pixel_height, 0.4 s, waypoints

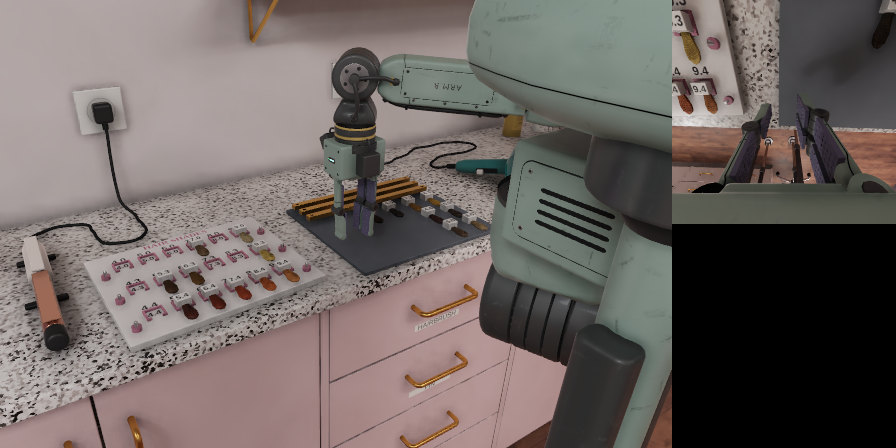R 30 406 803, -1 100 -1, 83 1 55, 32. Base. Camera 476, 0 45 89, 100 -1 0

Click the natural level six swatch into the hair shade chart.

R428204068501502499500 B500500500
